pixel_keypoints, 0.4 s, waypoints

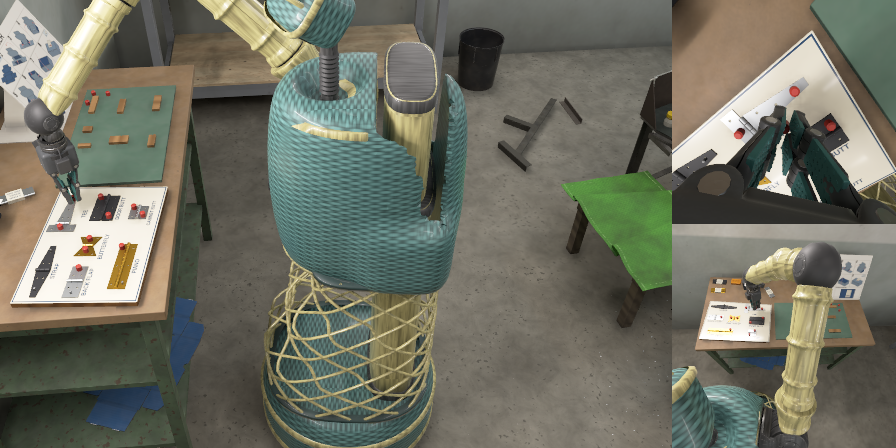R -680 -80 1781, 1 74 67, 81 -40 43, 8. Base. Camera 1208, 0 -74 -67

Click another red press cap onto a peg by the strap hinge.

R204437453214496456223492454 B500500500
